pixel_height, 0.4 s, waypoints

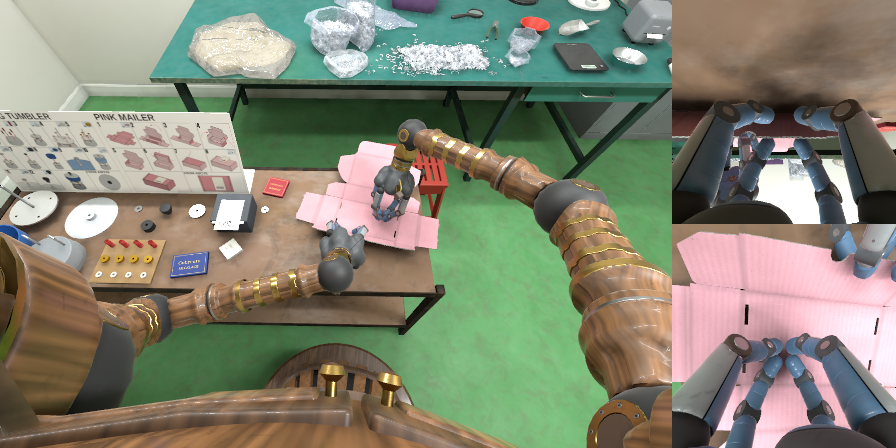R 158 824 539, -19 92 -35, -61 16 77, 14, tips 0 -16 179, 17 0 179, -1 18 179, -18 0 180. L 33 804 435, 12 71 69, -79 50 -37, 44, tips 0 32 179, 31 0 179, 0 -32 179, -32 0 179. Base. Camera 856, 0 85 52, 100 0 0

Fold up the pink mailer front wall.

R381215022500500500499t500500500i500500500m500500500r500500500 L346238051500500500501t500500500i500500500m500500500r500500500 B500500500
